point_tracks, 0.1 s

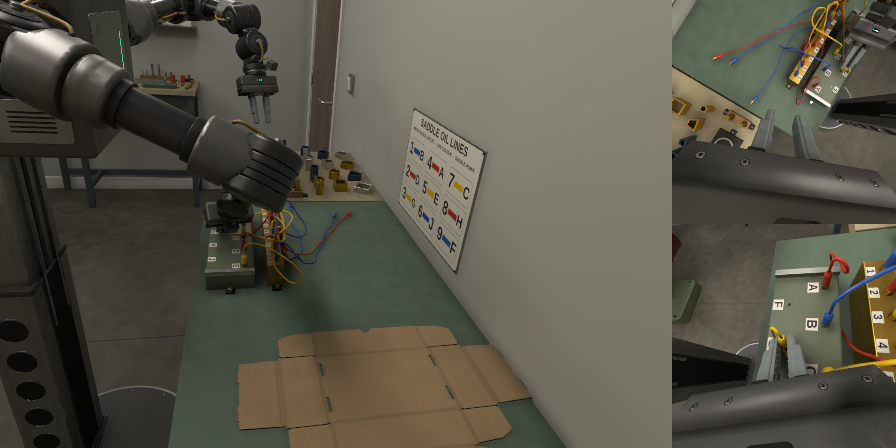R -296 6 1132, -38 33 86, 89 -13 44, 11. L -218 -309 1280, 13 99 10, -85 16 -49, 25. Base. Camera 1496, 9 -89 -44
0: (229.4, 208.9, 1.028)
1: (215.5, 226.1, 1.125)
2: (227.3, 224.5, 1.139)
10: (255.1, 76.6, 1.268)
11: (253.9, 118.5, 1.269)
12: (268.3, 117.8, 1.292)
base: (0.000, 0.000, 0.000)

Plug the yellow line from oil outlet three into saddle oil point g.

0: (229.6, 208.9, 1.029)
1: (217.9, 225.8, 1.128)
2: (225.8, 224.8, 1.137)
10: (255.2, 76.7, 1.269)
11: (254.0, 118.6, 1.270)
12: (268.5, 117.9, 1.292)
